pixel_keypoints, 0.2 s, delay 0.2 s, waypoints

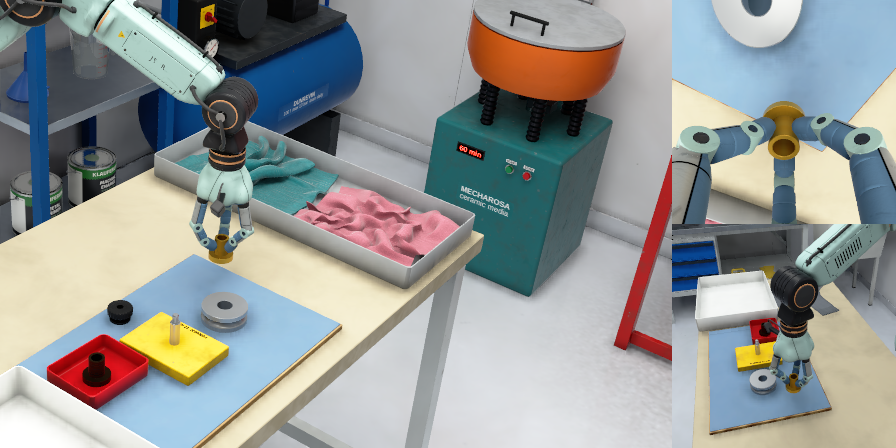R -193 29 1825, -11 85 51, -84 -35 42, 17, tips 0 -16 145, 14 8 145, -15 9 145. Camera 1078, 11 -85 -51

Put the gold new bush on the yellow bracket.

R379426461384530460365515465t500529480i465480469m536479468
